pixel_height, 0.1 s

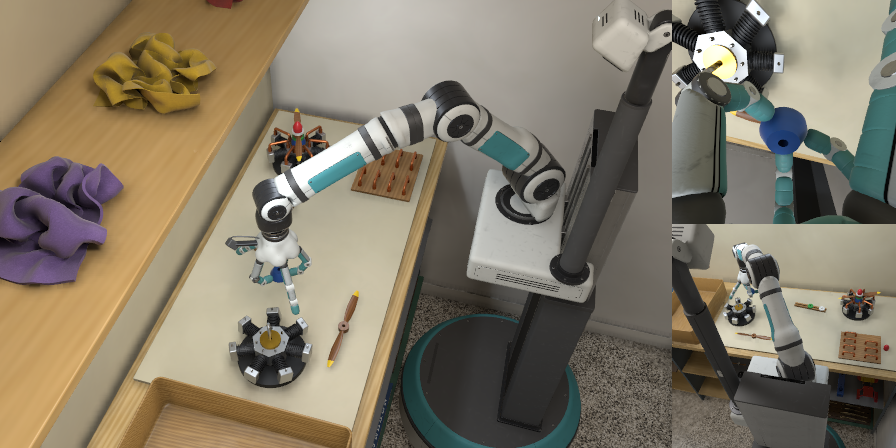R -133 1274 997, 0 100 1, 78 0 63, 39, tips 0 -27 133, 109 -36 132, 16 22 133, -16 23 133, -110 -36 131. Base. Camera 1487, 0 74 67, 100 0 0

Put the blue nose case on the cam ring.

R273288208499498500485t500503498i500500500m498498499r502497498l500500500 B500500500
